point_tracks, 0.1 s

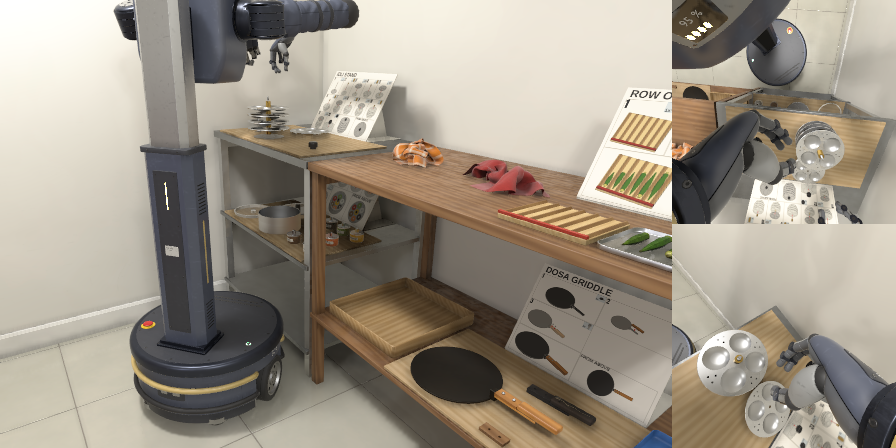R -219 -625 1926, 13 97 21, -78 -3 62, 30, tips 15 24 125, 24 69 125, 7 69 125, -10 41 65, -21 39 59. L -305 -597 1701, 15 27 95, 12 -96 25, 21, tips 15 -29 124, 24 -65 126, 6 -65 125, -10 -40 66, -21 -39 59. Base. Camera 1168, 2 -95 -33
0: (275.9, 36.4, 1.901)
1: (285.0, 66.7, 1.911)
2: (276.2, 68.8, 1.941)
3: (0.015, 0.024, 0.125)
4: (0.024, 0.069, 0.125)
5: (0.007, 0.069, 0.125)
6: (-0.010, 0.041, 0.065)
7: (-0.021, 0.039, 0.059)
10: (237.8, 33.3, 1.587)
11: (250.2, 50.2, 1.707)
12: (248.3, 60.2, 1.696)
13: (0.015, -0.029, 0.124)
14: (0.024, -0.065, 0.126)
15: (0.006, -0.065, 0.125)
16: (-0.010, -0.040, 0.066)
17: (-0.021, -0.039, 0.059)
base: (0.000, 0.000, 0.000)

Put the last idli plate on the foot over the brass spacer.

0: (281.2, 37.1, 1.917)
1: (288.5, 65.9, 1.908)
2: (282.7, 69.2, 1.949)
6: (-0.010, 0.040, 0.066)
10: (237.7, 33.4, 1.587)
11: (250.1, 50.3, 1.707)
12: (248.2, 60.3, 1.696)
14: (0.024, -0.066, 0.126)
15: (0.006, -0.064, 0.125)
